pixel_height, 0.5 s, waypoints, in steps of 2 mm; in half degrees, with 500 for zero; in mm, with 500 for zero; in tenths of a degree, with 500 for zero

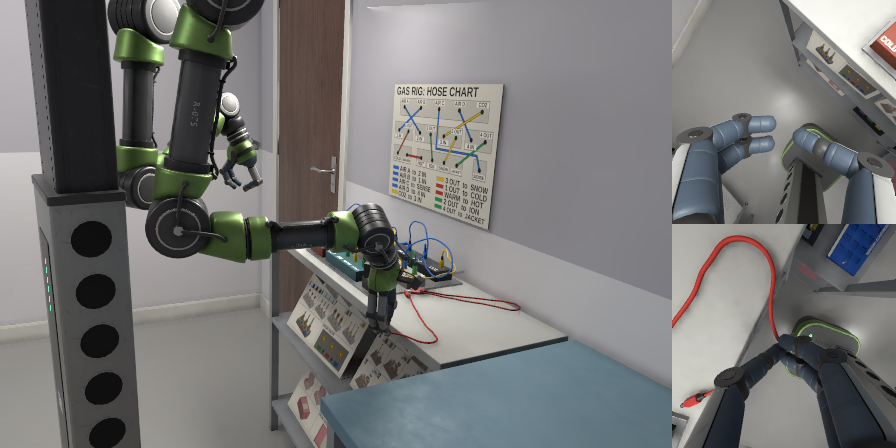R 114 466 999, 2 100 -1, -50 0 -86, 0, tips 0 -7 147, 12 3 147, -12 3 148. L -266 276 1487, -10 94 33, 87 24 -42, 16, tips 0 17 130, 12 -16 131, -12 -16 130. Base. Camera 1334, 1 24 97, 100 -3 0

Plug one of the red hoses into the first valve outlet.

R381327433500500500501t500495498i500509499m500508498 L240188529500500500501t500500500i500501500m500501500 B500500500
